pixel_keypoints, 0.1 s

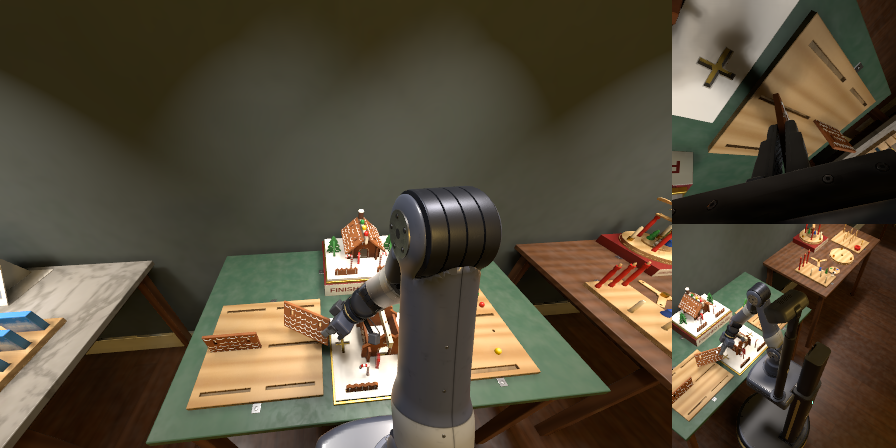R -26 318 666, -56 65 50, -41 31 -86, 7. Base. Camera 782, 0 -81 -59

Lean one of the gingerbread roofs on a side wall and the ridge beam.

R522635471497656472493662484 B500500500
